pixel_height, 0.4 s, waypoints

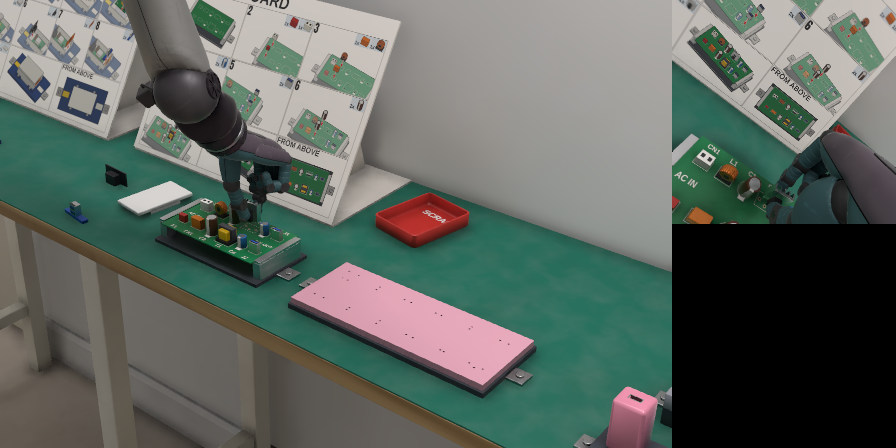R -112 664 1263, 1 100 1, 63 -1 77, 2, tips 15 34 124, 16 58 126, 6 44 71, -10 40 63, -21 39 57. Camera 726, 0 48 88, 100 0 0

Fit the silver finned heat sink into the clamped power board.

R251210058500501500498t500504499i501496499m500500500r500500500l500500500
